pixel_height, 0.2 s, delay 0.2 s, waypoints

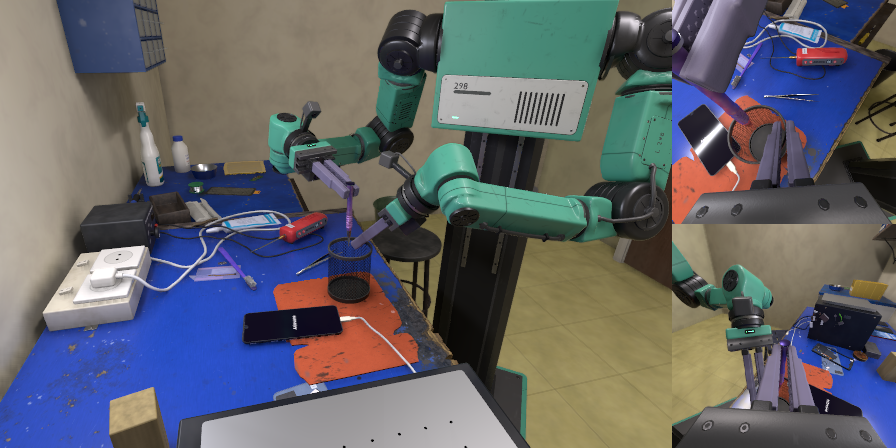R 22 242 641, 55 25 -80, -82 0 -57, 9. L 49 355 668, -57 73 38, 55 0 84, 6. Camera 451, 0 43 90, 100 -1 0

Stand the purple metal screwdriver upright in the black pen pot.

R347220153500501499491 L360240097499500500494
